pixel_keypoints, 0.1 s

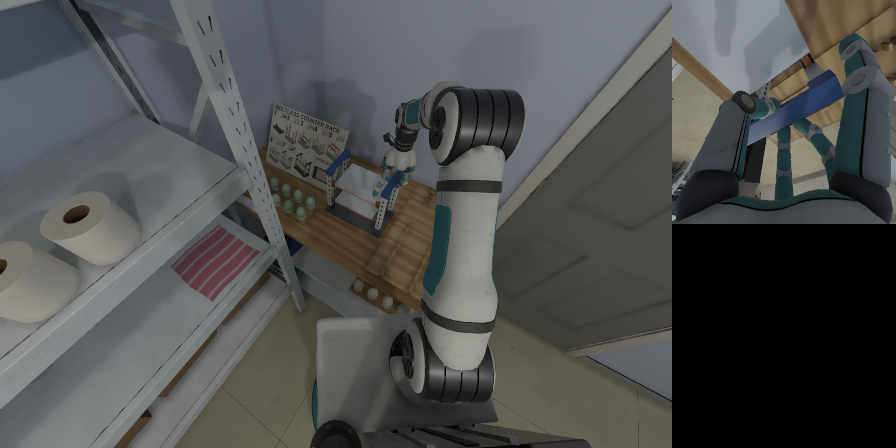R 213 -157 930, 1 59 81, 85 42 -32, 24, tips 0 -21 146, 90 -29 145, 11 16 145, -12 16 146, -96 -31 142. Base. Camera 952, 0 -57 -82

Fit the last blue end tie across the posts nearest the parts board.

R564396505554434502561437507t500524485i500500500m498483491r503480489l500500500 B500500500
